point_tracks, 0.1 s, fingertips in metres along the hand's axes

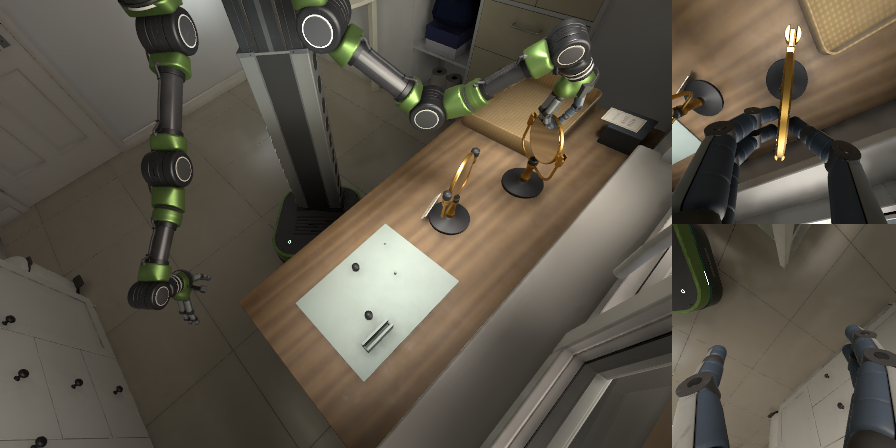R -447 245 1061, 13 54 83, -11 84 -52, 126, tips 0 -75 146, 12 74 147, -12 74 147. L 610 -287 899, 11 56 82, 99 -15 -2, 8, tips 0 12 146, 12 -13 146, -12 -14 146. Base. Camera 946, -13 -54 -83
0: (179.8, 283.7, 0.961)
1: (206.4, 276.9, 1.099)
2: (191.7, 319.8, 1.023)
3 thumb: (0.000, -0.075, 0.146)
4 index: (0.012, 0.074, 0.147)
5 middle: (-0.012, 0.074, 0.147)
10: (575.4, 80.4, 0.801)
11: (558.8, 119.4, 0.899)
12: (548.5, 121.0, 0.899)
13 thumb: (0.000, 0.012, 0.146)
14 index: (0.012, -0.013, 0.146)
15 middle: (-0.012, -0.014, 0.146)
base: (0.000, 0.000, 0.000)

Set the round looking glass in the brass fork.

0: (179.8, 283.8, 0.961)
1: (206.5, 276.8, 1.099)
2: (191.7, 319.8, 1.023)
10: (575.3, 80.7, 0.801)
11: (560.3, 119.4, 0.899)
12: (546.9, 121.5, 0.900)
13 thumb: (0.000, 0.018, 0.145)
14 index: (0.012, -0.019, 0.146)
15 middle: (-0.012, -0.019, 0.146)
